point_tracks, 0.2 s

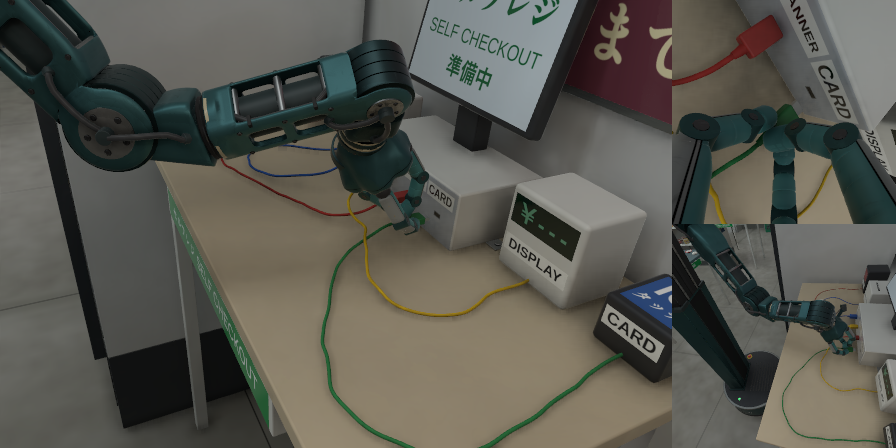R 101 -16 759, 49 58 65, 76 9 -65, 11, tips 0 -16 151, -8 -4 138, -15 8 151. Base. Camera 426, 5 -86 -51
0: (369.8, 153.1, 0.681)
1: (399.9, 210.5, 0.769)
2: (419.1, 212.1, 0.749)
3: (0.000, -0.016, 0.151)
4: (-0.008, -0.004, 0.138)
5: (-0.015, 0.008, 0.151)
base: (0.000, 0.000, 0.000)

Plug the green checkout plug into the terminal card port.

0: (373.2, 152.4, 0.684)
1: (402.3, 209.5, 0.773)
2: (422.9, 211.3, 0.751)
3: (0.000, 0.009, 0.135)
4: (-0.014, -0.008, 0.132)
5: (0.016, -0.010, 0.126)
